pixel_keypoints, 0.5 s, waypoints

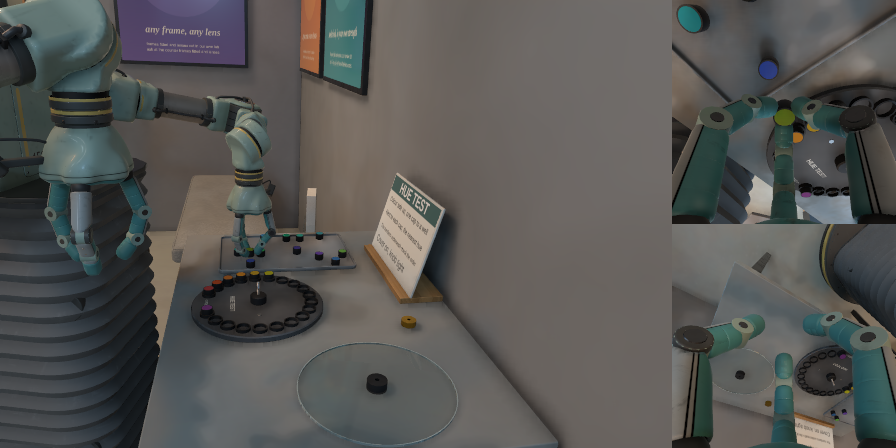R -276 33 588, -5 94 33, -21 -33 92, 39, tips 0 -28 147, 24 14 147, -24 14 147. L -192 55 1120, -5 94 33, 99 1 12, 16, tips 0 16 146, 13 -7 146, -14 -8 146. Base. Camera 491, 5 -94 -33

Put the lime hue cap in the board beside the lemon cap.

R252389500257558496269526503i500500500m500500500 L445477457449557456439556461t500490496i487507494m513507493 B500500500
